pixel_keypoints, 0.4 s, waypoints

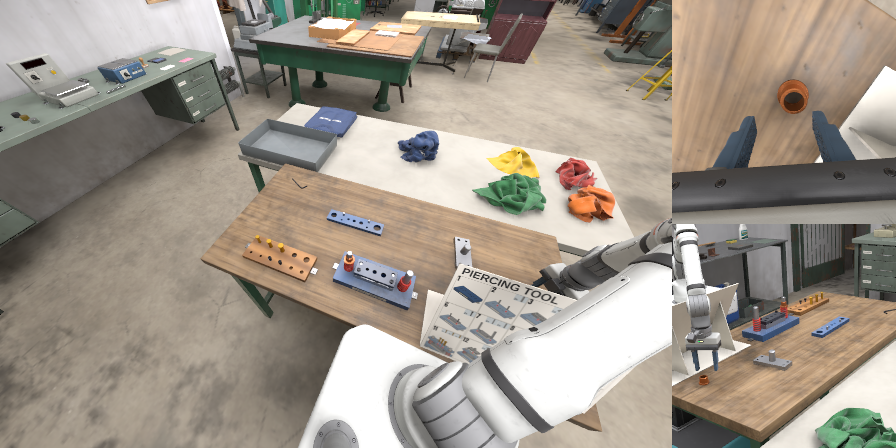R 659 233 720, -1 62 78, 15 77 -61, 56. Base. Camera 767, 0 -62 -78

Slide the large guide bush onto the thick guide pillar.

R738587500698593500715628499 B500500500
